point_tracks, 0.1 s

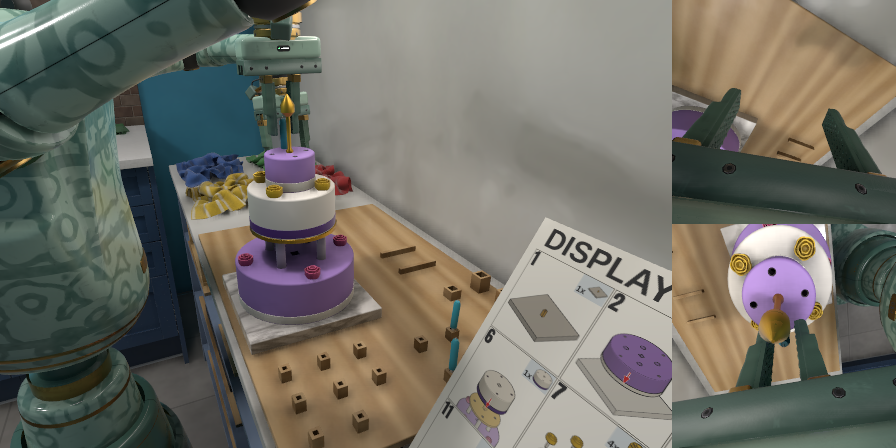R -78 -145 648, 2 93 38, -91 17 -37, 22. L -104 -157 948, 11 96 26, 79 -25 57, 80. Base. Camera 431, -1 -91 -40
0: (276.7, 37.4, 0.603)
1: (295.4, 124.1, 0.655)
2: (268.6, 126.5, 0.640)
10: (279.0, 93.6, 0.917)
11: (306.2, 147.5, 0.976)
12: (267.0, 154.5, 0.919)
base: (0.000, 0.000, 0.000)

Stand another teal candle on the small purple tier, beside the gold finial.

0: (276.3, 33.8, 0.601)
1: (295.0, 121.1, 0.654)
2: (268.1, 123.3, 0.638)
10: (279.0, 93.6, 0.917)
11: (306.2, 147.4, 0.976)
12: (267.0, 154.5, 0.919)
